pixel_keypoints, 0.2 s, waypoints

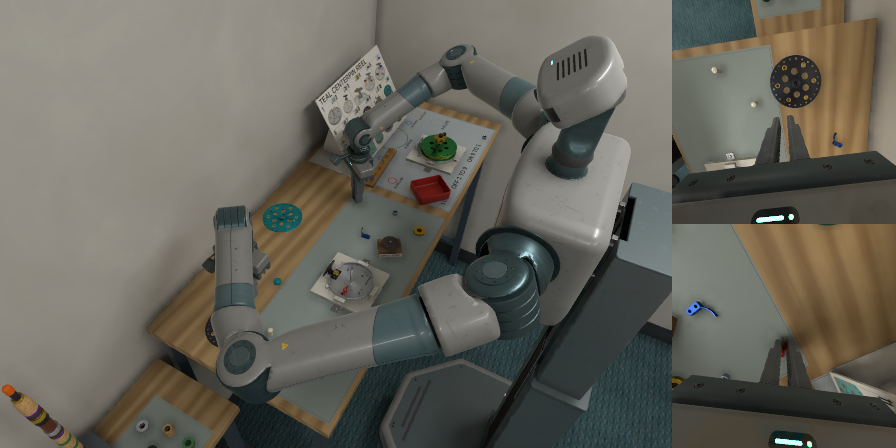R 69 -88 1613, 1 68 73, -40 -67 62, 11. L -219 173 1247, 1 68 73, -87 -35 33, 13. Base. Camera 1139, -1 -68 -73

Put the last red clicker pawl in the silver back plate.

R521416500521461502519455498 L406556500408596500419604500 B500500500
